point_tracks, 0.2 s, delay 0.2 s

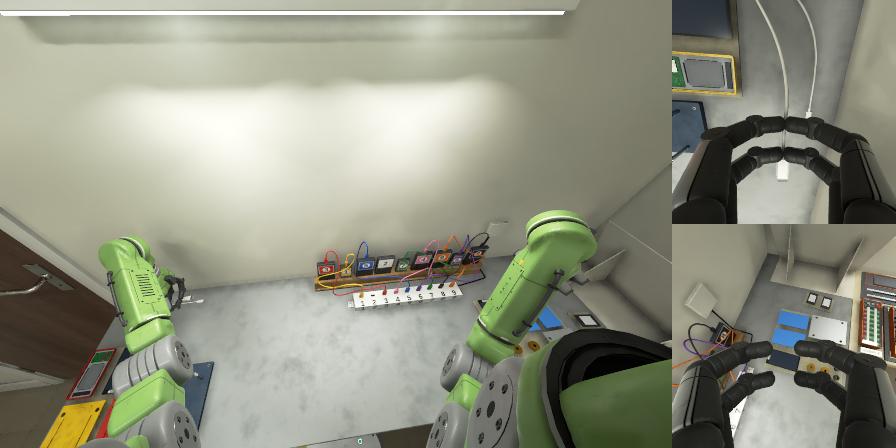R 533 118 567, 59 37 71, 40 63 -66, 20, tips 18 -18 130, 18 18 130, -18 18 130, -18 -18 130. L -525 254 734, 0 72 70, -16 -69 71, 0, tips 18 7 131, 18 -6 131, -18 -8 131, -18 7 131. Base. Camera 804, 0 -72 -69
0: (549.6, 256.9, 0.482)
1: (537.3, 263.6, 0.581)
2: (553.6, 275.8, 0.554)
3: (0.018, -0.018, 0.130)
4: (0.018, 0.018, 0.130)
5: (-0.018, 0.018, 0.130)
6: (-0.018, -0.018, 0.130)
10: (154.2, 280.8, 0.650)
11: (175.9, 297.6, 0.741)
12: (173.8, 303.3, 0.727)
13: (0.018, 0.007, 0.131)
14: (0.018, -0.006, 0.131)
15: (-0.018, -0.008, 0.131)
16: (-0.018, 0.007, 0.131)
base: (0.000, 0.000, 0.000)

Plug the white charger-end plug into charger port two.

0: (549.7, 256.9, 0.482)
1: (537.3, 263.5, 0.581)
2: (553.8, 275.9, 0.554)
10: (154.3, 280.8, 0.650)
11: (176.0, 297.5, 0.741)
12: (173.9, 303.3, 0.727)
13: (0.018, -0.006, 0.122)
14: (0.018, 0.013, 0.117)
15: (-0.018, 0.011, 0.118)
16: (-0.018, -0.012, 0.118)
base: (-0.009, -0.015, 0.000)
